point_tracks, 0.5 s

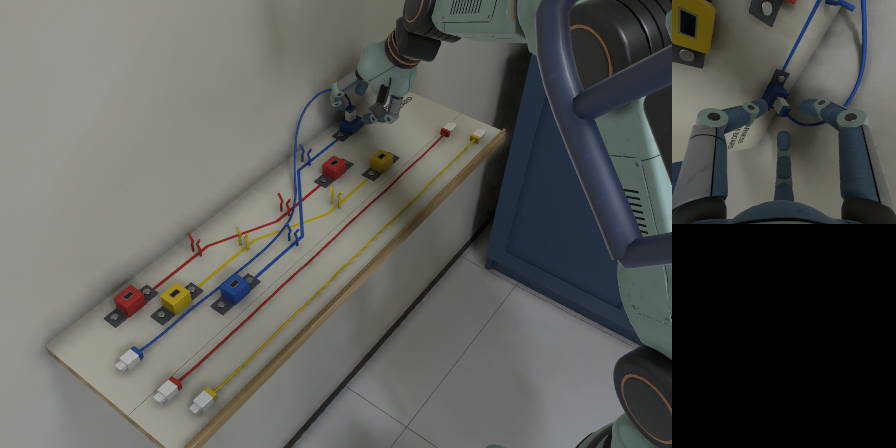R 35 -201 1151, -41 35 84, -64 -76 0, 43, tips 0 -30 147, 25 15 147, -26 15 146. Base. Camera 728, 0 -71 -70
0: (390.7, 62.5, 1.050)
1: (368.6, 116.4, 1.151)
2: (344.0, 87.1, 1.151)
3: (0.000, -0.030, 0.147)
4: (0.025, 0.015, 0.147)
5: (-0.026, 0.015, 0.146)
base: (0.000, 0.000, 0.000)

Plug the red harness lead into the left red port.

0: (417.9, 76.5, 0.989)
1: (389.6, 140.5, 1.077)
2: (368.0, 108.1, 1.090)
4: (0.026, 0.015, 0.147)
